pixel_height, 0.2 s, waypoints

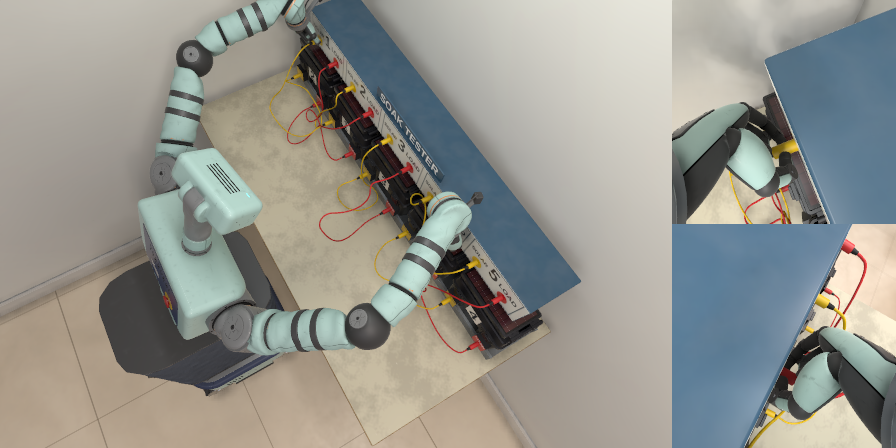R 303 1027 406, 4 78 62, 31 58 -75, 1, tips 13 30 89, 15 48 90, 6 37 53. L -33 1028 1007, 62 76 -18, 50 -57 -66, 0, tips 12 -30 89, 15 -49 90, 6 -38 53. Base. Camera 1265, 2 93 38, 100 -2 0

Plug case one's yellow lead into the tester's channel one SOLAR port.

R447228236500498499499t508520489i505480483m500500500 L318044237500500500499t506481486i505521484m500500500 B500500500
